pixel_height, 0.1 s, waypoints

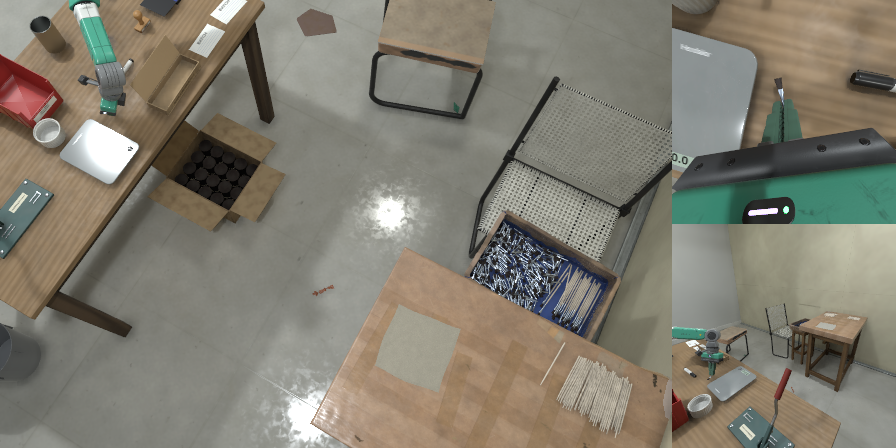R -764 1636 989, -36 93 2, 2 -1 100, 3. Base. Camera 1867, 0 94 34, 100 0 0

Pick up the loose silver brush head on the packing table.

R108110231500480499497
